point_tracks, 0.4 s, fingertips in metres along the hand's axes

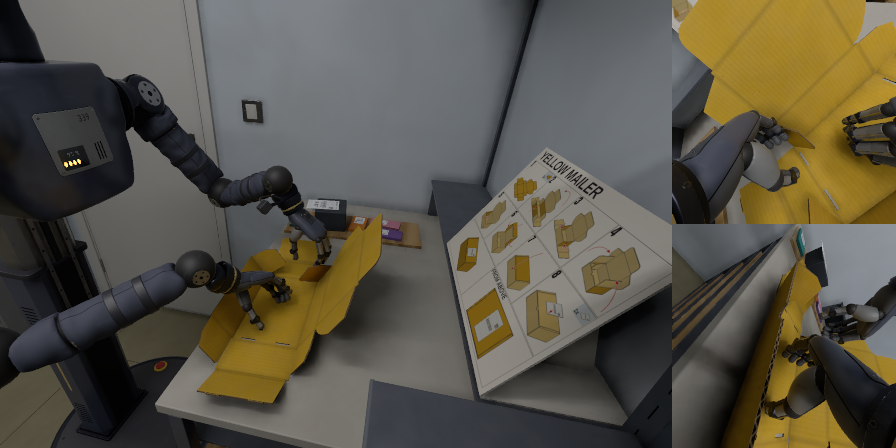R -159 208 760, 45 85 28, 35 -46 82, 75, tips 15 2 124, 21 92 125, 4 92 125, -12 92 122, -28 94 107. L -79 94 851, -15 86 49, -94 -28 20, 45, tips 15 -17 124, 21 -77 125, 4 -77 125, -12 -77 122, -27 -79 109. Base. Camera 564, 4 -88 -47
0: (242.1, 269.5, 0.727)
1: (258.1, 324.0, 0.721)
2: (278.6, 297.1, 0.799)
3 thumb: (0.015, 0.002, 0.124)
4 index: (0.021, 0.092, 0.125)
5 middle: (0.004, 0.092, 0.125)
6 ring: (-0.012, 0.092, 0.122)
7 little: (-0.028, 0.094, 0.107)
10: (310.3, 219.3, 0.792)
11: (294.4, 254.4, 0.857)
12: (316.8, 261.7, 0.844)
13 thumb: (0.015, -0.017, 0.124)
14 index: (0.021, -0.077, 0.125)
15 middle: (0.004, -0.077, 0.125)
16 ring: (-0.012, -0.077, 0.122)
17 little: (-0.027, -0.079, 0.109)
base: (0.000, 0.000, 0.000)

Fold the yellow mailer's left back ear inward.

0: (242.7, 274.1, 0.728)
1: (258.7, 328.0, 0.725)
2: (278.5, 301.3, 0.801)
3 thumb: (0.023, 0.005, 0.125)
4 index: (0.022, 0.092, 0.126)
5 middle: (0.004, 0.091, 0.126)
6 ring: (-0.012, 0.093, 0.122)
7 little: (-0.028, 0.094, 0.108)
10: (315.8, 237.8, 0.772)
11: (300.3, 272.9, 0.837)
12: (323.5, 280.0, 0.823)
13 thumb: (0.016, -0.017, 0.124)
